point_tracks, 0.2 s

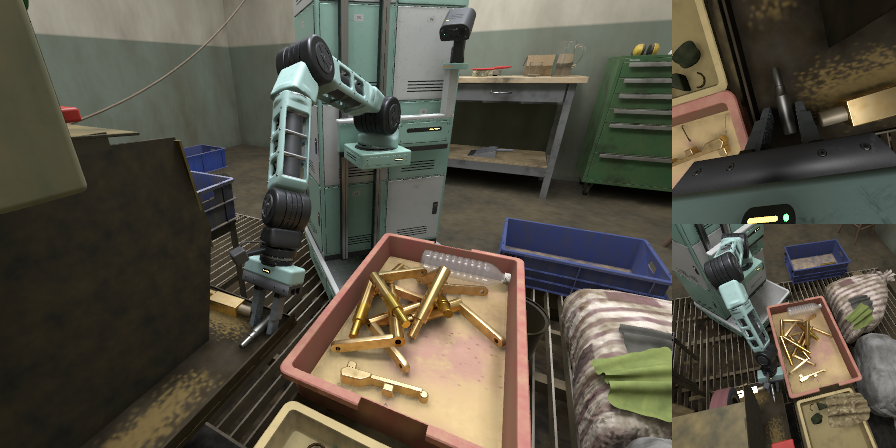R -138 191 630, -20 98 5, -86 -20 46, 32. Camera 538, -1 -91 -42
0: (274.9, 261.9, 0.623)
1: (273.5, 327.3, 0.618)
2: (252.9, 318.1, 0.642)

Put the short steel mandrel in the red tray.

0: (274.4, 262.1, 0.623)
1: (273.1, 327.5, 0.618)
2: (252.5, 318.4, 0.642)
